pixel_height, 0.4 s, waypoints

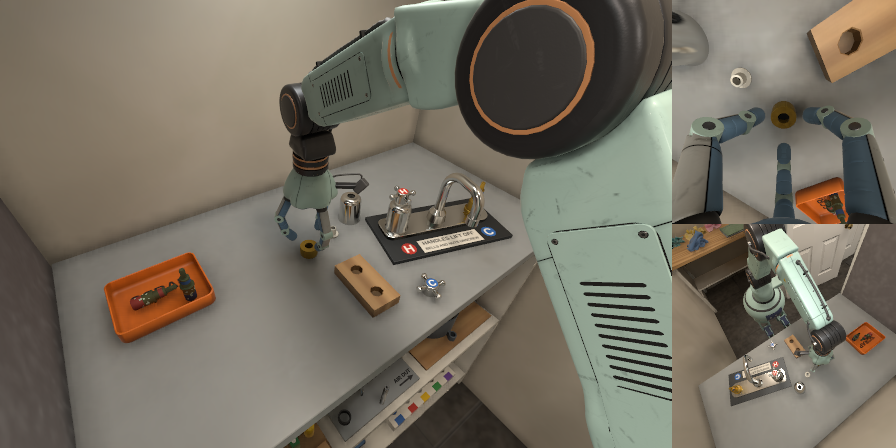R -29 438 487, 0 100 0, -45 -1 -89, 50, tips 0 -33 146, 29 16 147, -29 17 146. Base. Camera 490, 3 64 77, 100 -5 0

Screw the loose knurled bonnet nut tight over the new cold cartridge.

R309244021500500500495t500504500i496498500m504498500 B500500500
